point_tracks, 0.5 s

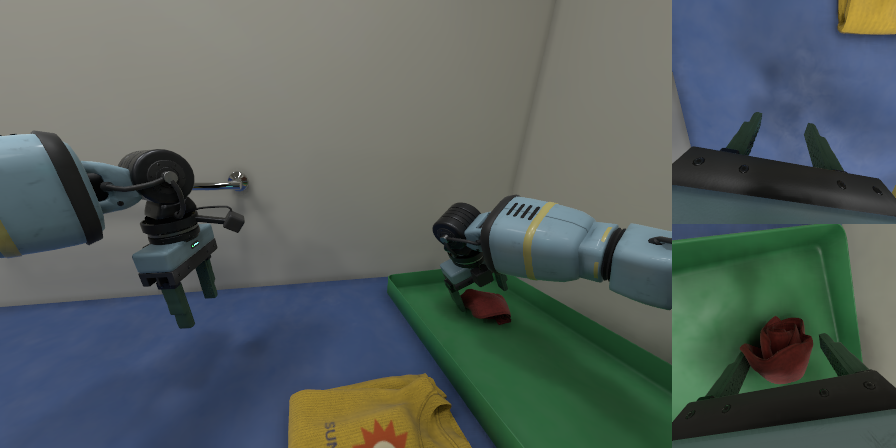R 338 165 559, 48 78 41, 87 -49 -8, 94. L -224 131 392, 7 94 34, -3 34 -94, 60. Base. Head -8 18. Camera 376, 0 -95 -31
0: (467.3, 256.9, 0.509)
1: (457.7, 305.4, 0.563)
2: (502.9, 282.6, 0.554)
10: (175.5, 235.9, 0.352)
11: (182.3, 321.3, 0.355)
12: (210.2, 288.7, 0.430)
base: (0.000, 0.000, 0.000)
head: (-0.140, 0.315)

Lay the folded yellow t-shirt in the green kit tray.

0: (466.6, 256.7, 0.508)
1: (455.0, 306.1, 0.563)
2: (503.9, 281.8, 0.553)
